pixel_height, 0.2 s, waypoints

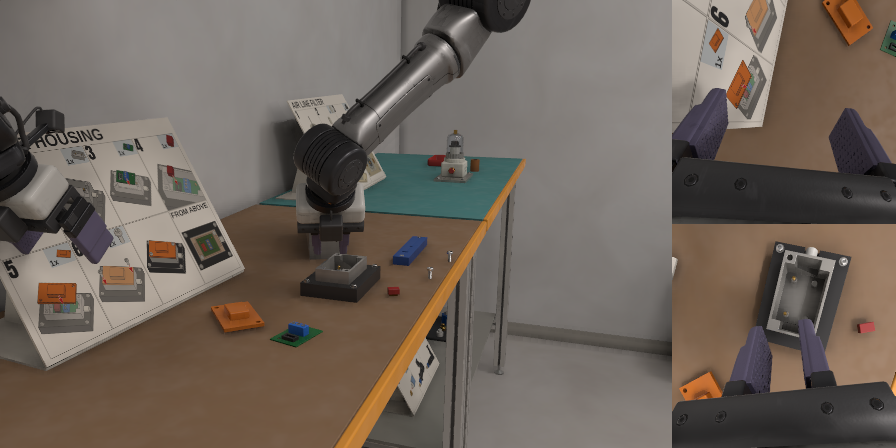R -11 254 940, -2 79 61, 100 -1 4, 28. L -318 191 713, 23 79 57, 92 0 -38, 94. Base. Camera 347, 0 24 97, 100 1 0

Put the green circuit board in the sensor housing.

R319248091500468500500 L061239157 B500500500
